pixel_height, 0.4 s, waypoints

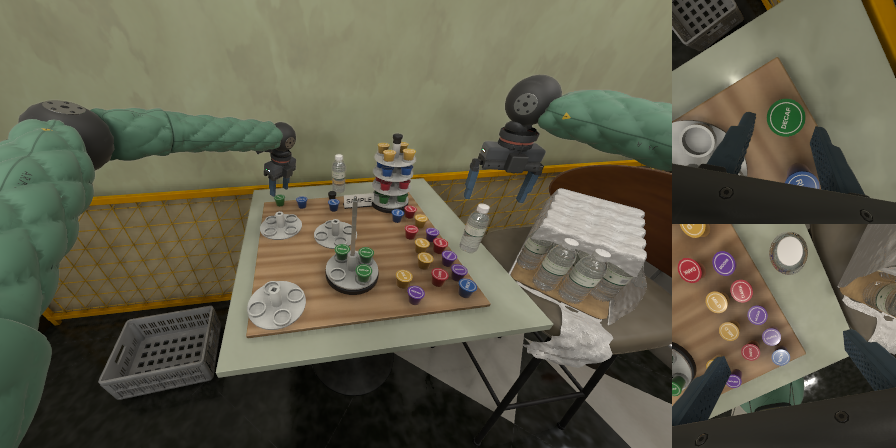R 377 324 556, 0 100 0, 99 0 -14, 110. L -211 483 874, -19 97 13, 58 1 82, 54. Base. Camera 566, 0 59 81, 100 0 0

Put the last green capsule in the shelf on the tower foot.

R493194242500500500500 L277188078501500501500 B500500500
